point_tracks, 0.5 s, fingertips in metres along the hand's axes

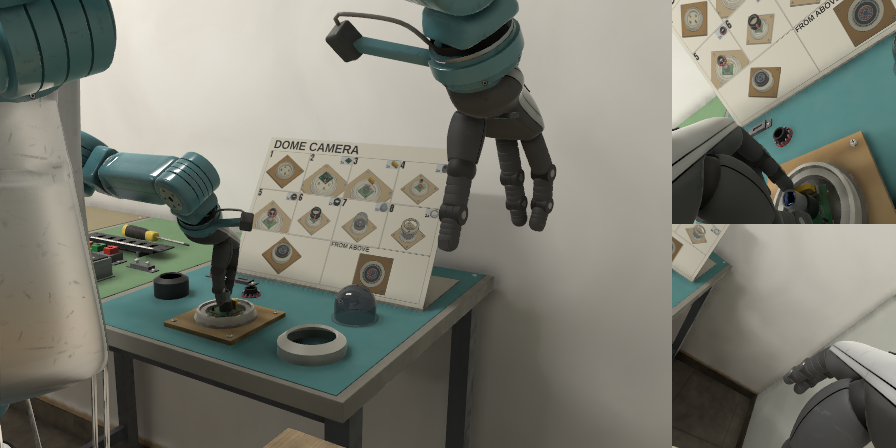R 129 0 522, -1 97 23, 71 -15 68, 96, tips 15 -12 123, 21 106 124, 4 106 125. L -181 110 1015, -2 97 23, -13 22 -97, 12, tips 15 -28 125, 15 -66 125, 7 -43 74. Base. Camera 392, 1 -97 -23
0: (499.8, 75.4, 0.494)
1: (448.7, 234.9, 0.482)
2: (524.7, 213.3, 0.561)
3 thumb: (0.015, -0.012, 0.123)
4 index: (0.021, 0.106, 0.124)
5 middle: (0.004, 0.106, 0.125)
10: (221.7, 218.8, 0.988)
11: (220.6, 294.2, 1.000)
12: (226.6, 287.7, 1.030)
13 thumb: (0.015, -0.028, 0.125)
14 index: (0.015, -0.066, 0.125)
15 middle: (0.007, -0.043, 0.074)
base: (0.000, 0.000, 0.000)

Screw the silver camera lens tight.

0: (499.8, 75.4, 0.494)
1: (448.6, 234.9, 0.482)
2: (524.7, 213.3, 0.562)
10: (221.8, 218.8, 0.988)
11: (221.8, 293.0, 1.005)
12: (225.5, 288.9, 1.025)
13 thumb: (0.016, -0.040, 0.123)
14 index: (0.016, -0.055, 0.124)
15 middle: (0.006, -0.043, 0.073)
